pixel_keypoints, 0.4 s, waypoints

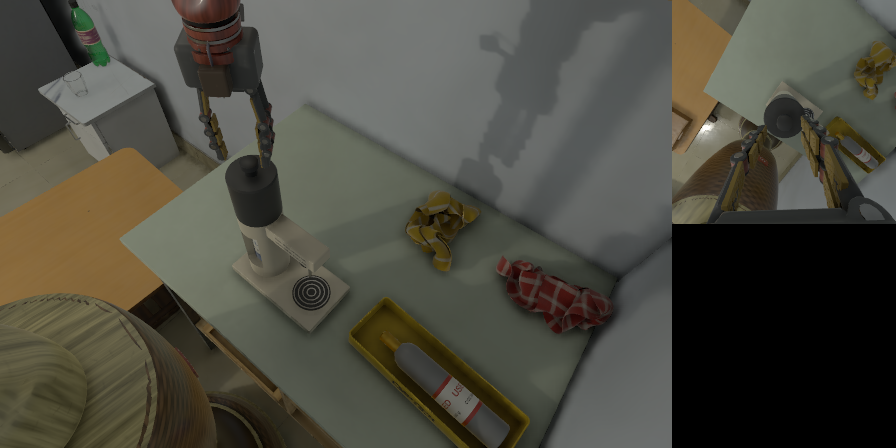R -141 -116 622, -1 58 82, 100 3 -1, 55. Camera 801, 2 -58 -81

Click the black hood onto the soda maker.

R353281390350392408404394408
